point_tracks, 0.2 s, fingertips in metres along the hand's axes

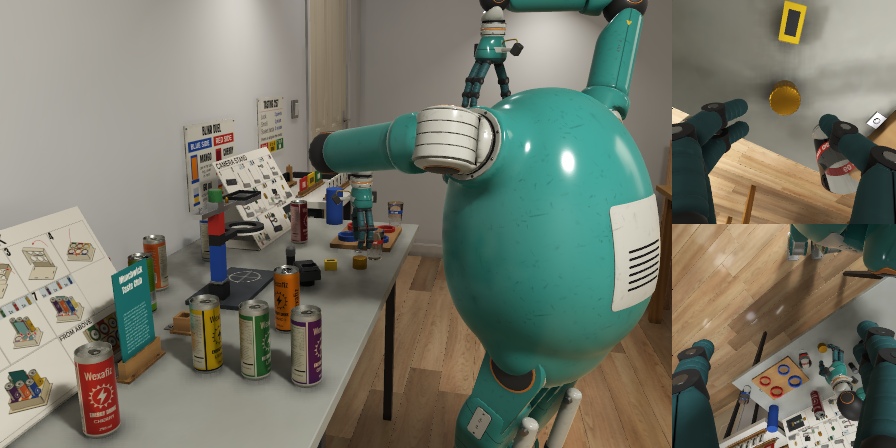R 368 -299 1384, 0 97 26, -77 17 -62, 126, tips 0 -75 146, 12 74 147, -12 74 147. L 68 41 1578, -1 97 26, -22 -26 94, 65, tips 0 42 145, 12 -41 146, -12 -41 147. Base. Camera 523, 0 -97 -25
0: (490.7, 47.5, 1.353)
1: (504.8, 98.4, 1.429)
2: (468.5, 100.3, 1.339)
3 thumb: (0.000, -0.075, 0.146)
4 index: (0.012, 0.074, 0.147)
5 middle: (-0.012, 0.074, 0.147)
10: (360.2, 195.2, 1.547)
11: (355.5, 233.5, 1.618)
12: (363.7, 242.2, 1.538)
13 thumb: (0.000, 0.042, 0.145)
14 index: (0.012, -0.041, 0.146)
15 middle: (-0.012, -0.041, 0.147)
base: (0.000, 0.000, 0.000)

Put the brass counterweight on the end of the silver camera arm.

0: (490.7, 47.5, 1.353)
1: (504.8, 98.5, 1.429)
2: (468.5, 100.4, 1.339)
10: (359.3, 202.2, 1.554)
11: (355.4, 240.7, 1.620)
12: (362.6, 248.5, 1.549)
13 thumb: (0.000, 0.037, 0.145)
14 index: (0.012, -0.036, 0.146)
15 middle: (-0.012, -0.036, 0.147)
